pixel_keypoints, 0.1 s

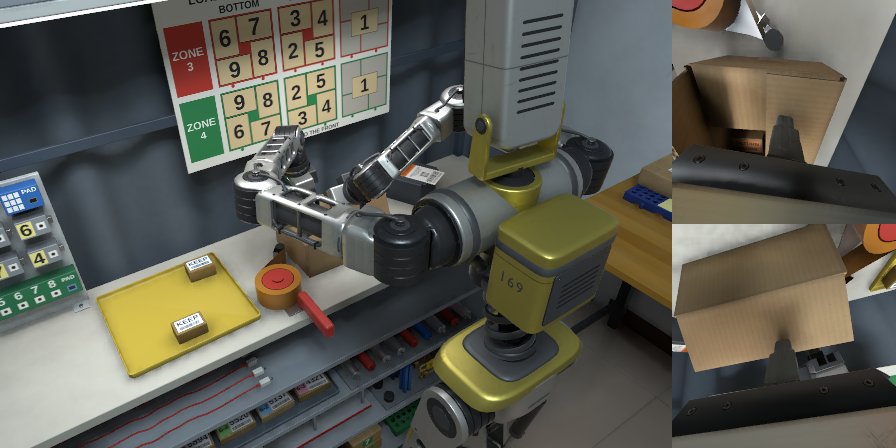R 2 -51 1284, -35 17 92, -87 31 -38, 0. L -76 -36 1371, 16 76 63, -38 -54 75, 0. Base. Camera 890, -3 -81 -59

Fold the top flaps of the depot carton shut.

R516461524498465521491468521 L460422503467477504471486500 B500500500
